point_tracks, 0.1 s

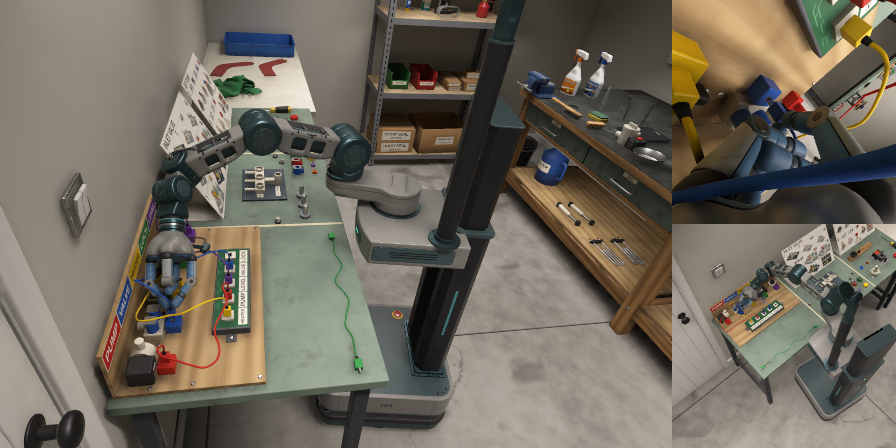R -374 175 973, 8 97 -25, 16 -26 -95, 0, tips 0 21 128, 9 0 157, 0 -19 96, -9 0 157. Base. Camera 834, 8 -80 -59
0: (170.6, 248.2, 1.003)
1: (170.6, 300.6, 0.983)
2: (168.8, 299.8, 0.964)
3: (0.000, 0.021, 0.128)
4: (0.009, 0.000, 0.157)
5: (0.000, -0.019, 0.096)
6: (-0.009, 0.000, 0.157)
base: (0.000, 0.000, 0.000)

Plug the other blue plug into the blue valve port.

0: (171.1, 250.9, 1.008)
1: (171.1, 303.1, 0.988)
2: (169.3, 302.4, 0.968)
3: (0.000, 0.028, 0.122)
4: (-0.010, 0.000, 0.146)
5: (0.000, -0.023, 0.099)
6: (0.010, 0.000, 0.145)
